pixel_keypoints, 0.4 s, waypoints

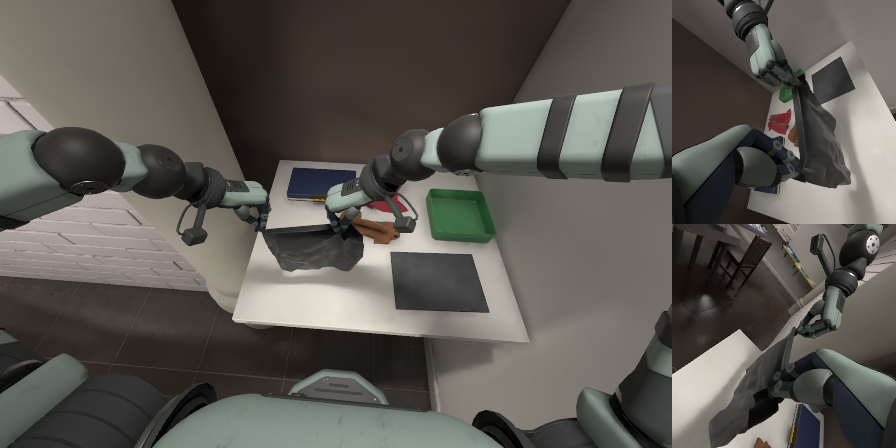R 12 4 502, -1 58 81, -99 -14 9, 0, tips 16 39 105, 22 46 107, 5 38 104, -9 36 47. L -151 -2 506, 0 58 81, -82 46 -33, 0, tips 12 -36 105, 21 -41 105, 5 -39 105, -8 -36 47. Base. Head 5 54. Camera 671, 0 -58 -81

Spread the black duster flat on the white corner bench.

R506446500510511500500509500t502534481i493481492m498487491r500499500 L404440501418507501427500500t505467481i494515492m497514490r500501501 B500500500
